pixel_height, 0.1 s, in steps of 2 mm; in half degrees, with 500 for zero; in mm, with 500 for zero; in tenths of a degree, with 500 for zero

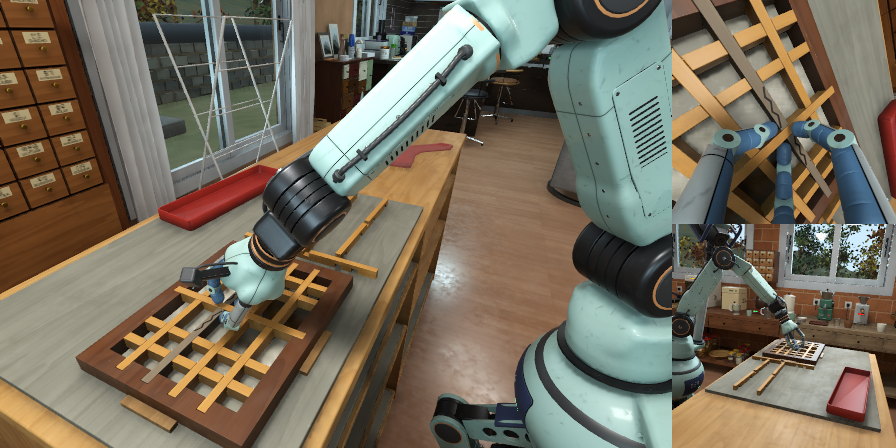R -152 380 410, -50 83 24, -3 -30 96, 20, tips 0 -17 147, 16 9 147, -16 9 147. Base. Camera 1275, 2 49 87, 100 -3 0

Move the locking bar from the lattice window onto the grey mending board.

R228304447500500500491t500505500i496497500m504497500
